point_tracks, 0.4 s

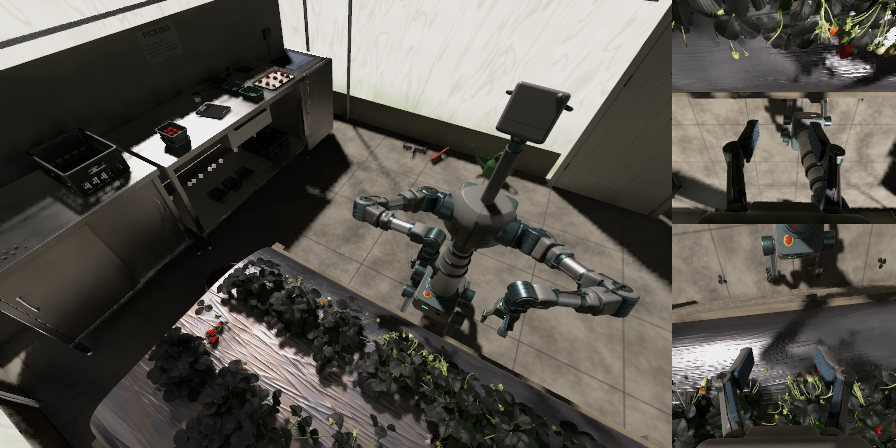R 363 196 1273, 2 65 76, 82 42 -39, 76. L 564 358 1085, 0 67 75, -83 -41 37, 63. Base. Camera 1360, -1 -65 -76
0: (427.8, 253.4, 1.182)
1: (411.2, 264.4, 1.291)
2: (432.6, 275.4, 1.254)
10: (507.2, 308.0, 0.995)
11: (481.3, 317.2, 1.100)
12: (505.0, 329.6, 1.069)
base: (0.000, 0.000, 0.000)

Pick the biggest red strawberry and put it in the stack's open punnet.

0: (421.2, 250.7, 1.174)
1: (409.4, 260.6, 1.291)
2: (428.8, 273.6, 1.240)
10: (482.9, 308.8, 1.055)
11: (459.6, 320.4, 1.151)
12: (481.4, 333.3, 1.117)
